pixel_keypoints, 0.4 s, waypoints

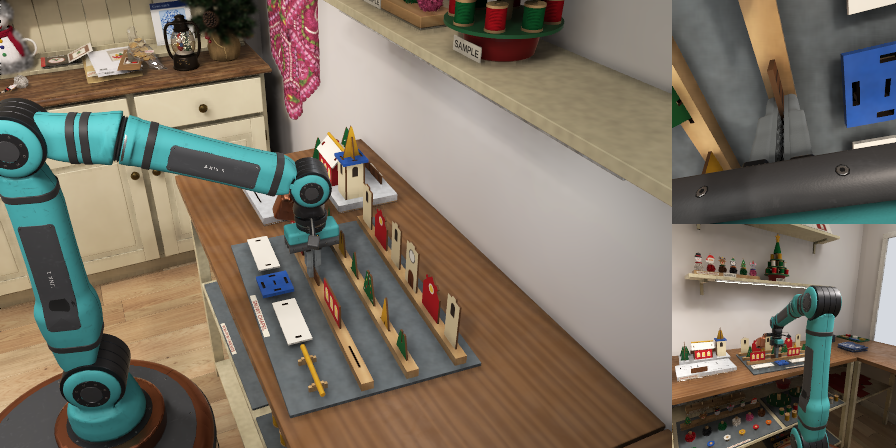R -51 103 1412, 2 84 54, -95 19 -26, 3. Base. Camera 893, -2 -84 -54

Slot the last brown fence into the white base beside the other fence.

R473491494479558493473560495 B500500500
